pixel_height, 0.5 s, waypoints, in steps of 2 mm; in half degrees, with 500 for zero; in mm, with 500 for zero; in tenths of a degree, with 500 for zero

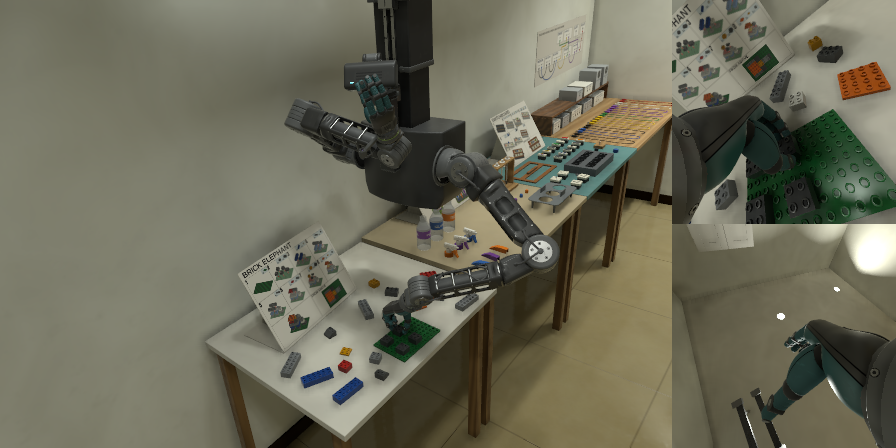R 36 259 1270, -38 -91 20, 10 -25 -96, 96, tips 15 -12 123, 21 106 124, 4 106 125, -13 107 122. L 94 1076 1356, 2 100 0, 75 -1 -66, 26, tips 15 -25 124, 24 -66 125, 7 -67 125, -10 -43 56. Base. Camera 1862, -5 44 90, 99 11 0

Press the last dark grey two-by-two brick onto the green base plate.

R361085801t500500500 L397321405500501500526t500514500i500485500m500486500r500502506 B500500500
